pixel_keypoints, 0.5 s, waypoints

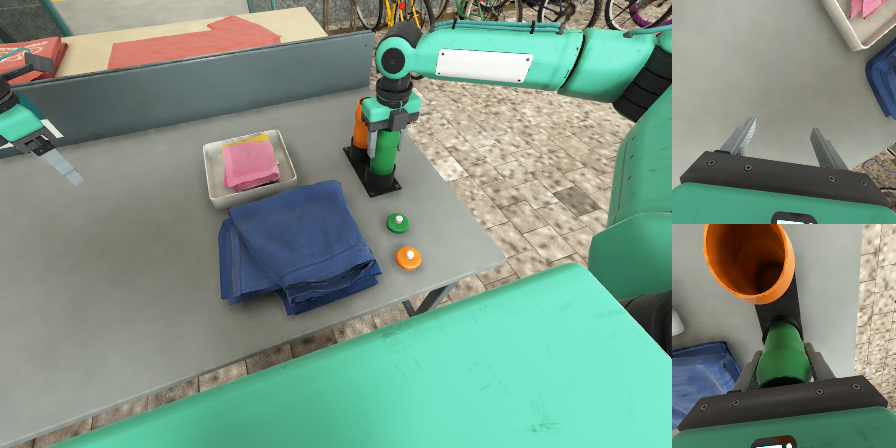R 114 -177 652, 2 59 81, 94 -28 18, 59. L -498 -102 506, 1 58 82, 84 44 -32, 81. Base. Camera 540, 0 -58 -82

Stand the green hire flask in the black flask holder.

R554317510533393510561383508 L161324502241431501213400502 B501500500
